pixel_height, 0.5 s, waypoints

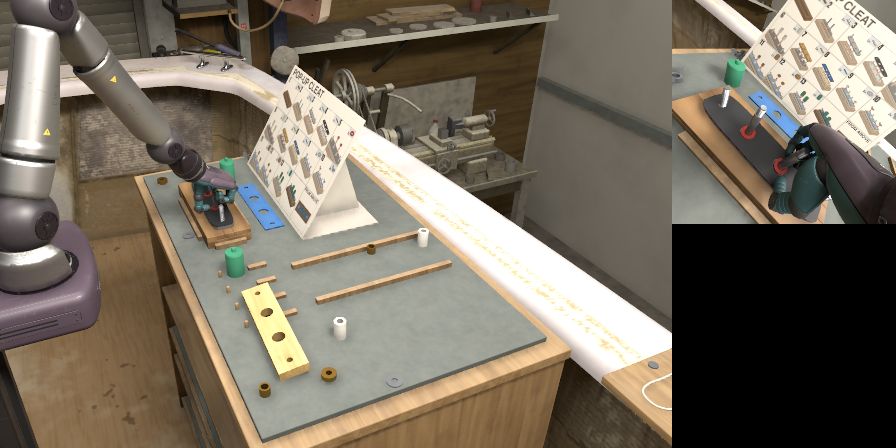R -276 741 1284, -5 100 6, 77 0 64, 19, tips 17 23 107, 17 70 108, 6 44 70, -10 40 61, -21 39 55. Base. Camera 792, 0 52 85, 100 0 0

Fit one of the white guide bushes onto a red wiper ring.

R215202068500500500501t500500499i500500500m500500504r500501505l500500504 B500500500
